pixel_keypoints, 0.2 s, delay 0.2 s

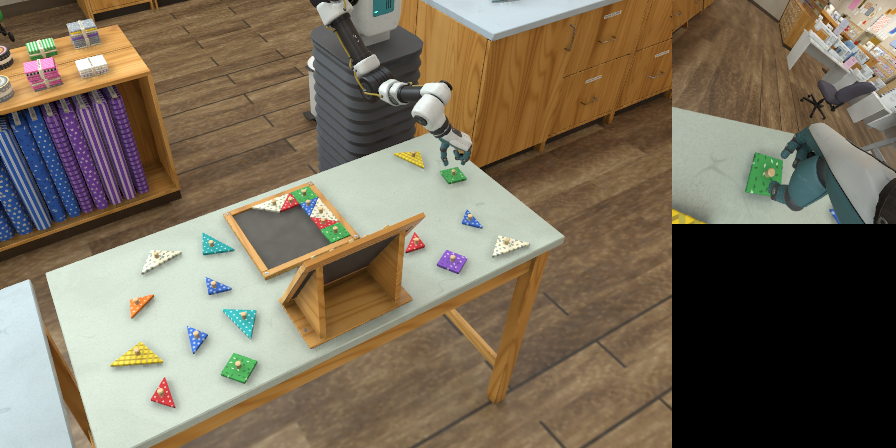R 367 -193 1856, 2 73 68, 100 -5 2, 22, tips 15 21 124, 15 73 125, 6 43 74, -10 40 66, -21 39 59. Base. Camera 1182, -2 -74 -68

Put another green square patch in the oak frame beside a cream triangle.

R621368510611416509622415509t500504500i500493500m500500500r500500500l501500500 B500500500
